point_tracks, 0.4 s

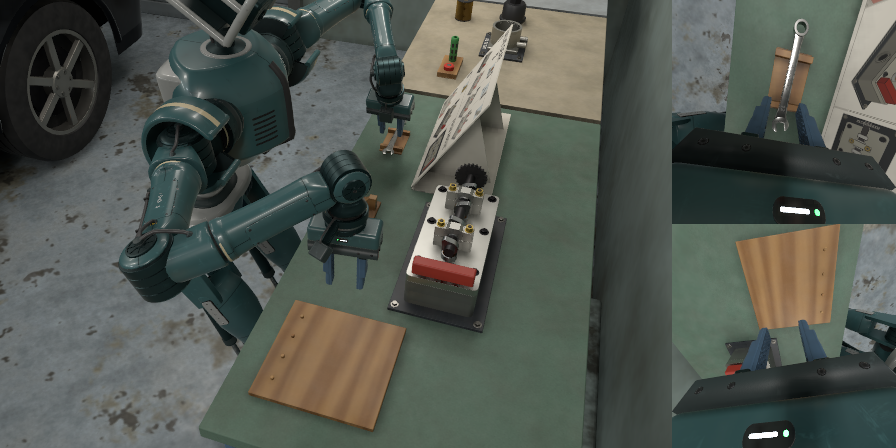R 15 89 1064, 1 75 66, -98 -14 17, 40. L 143 -243 1664, 10 52 85, 94 22 -25, 36. Base. Camera 1823, 0 -75 -66
0: (344.5, 222.2, 0.984)
1: (362.3, 279.8, 1.059)
2: (326.5, 274.1, 1.069)
10: (389.0, 96.4, 1.562)
11: (400.8, 130.4, 1.657)
12: (380.0, 126.5, 1.671)
base: (0.000, 0.000, 0.000)

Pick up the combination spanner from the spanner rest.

0: (335.1, 227.3, 0.974)
1: (353.1, 285.2, 1.048)
2: (317.1, 279.2, 1.058)
10: (389.1, 96.4, 1.562)
11: (400.9, 130.4, 1.657)
12: (380.1, 126.4, 1.671)
